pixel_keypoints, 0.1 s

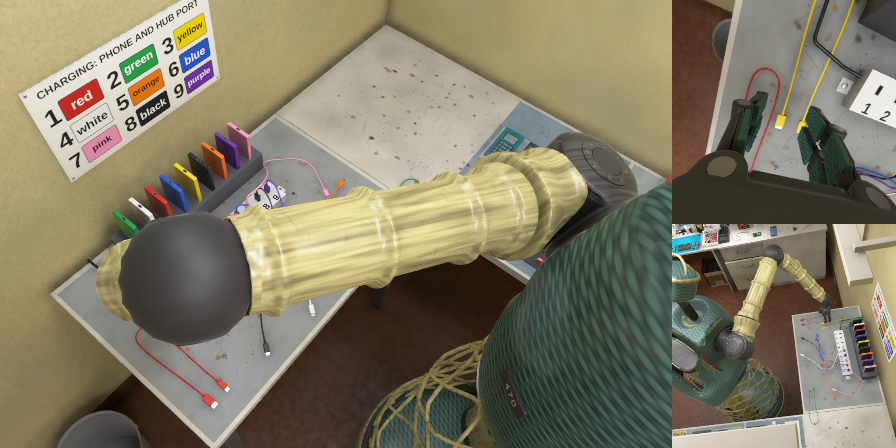R -367 195 1078, -13 49 86, 56 -68 48, 52. Camera 1117, 7 -53 -84

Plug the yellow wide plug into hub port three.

R318614518316663517340626516
